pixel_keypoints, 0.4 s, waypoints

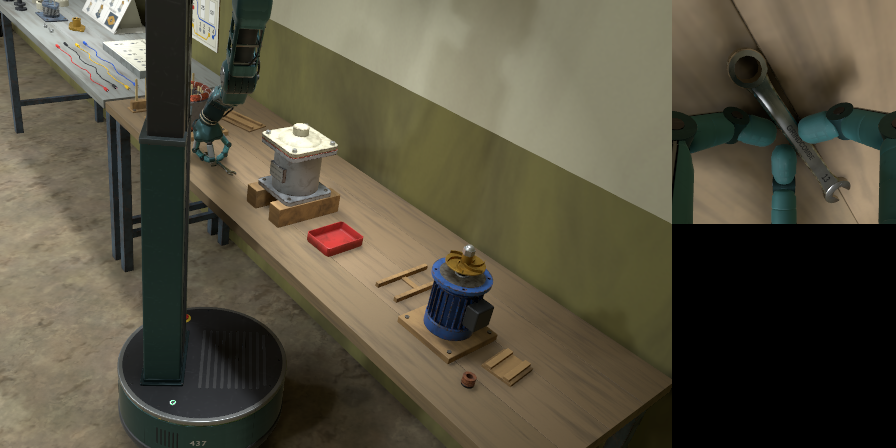R -400 -199 2173, 7 84 55, 94 12 -31, 16, tips 0 -15 135, 18 10 135, -12 7 135. Base. Camera 986, 13 -85 -51

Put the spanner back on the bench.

R372359500368406502388409497t500475503i512506502m481511503 B500500500
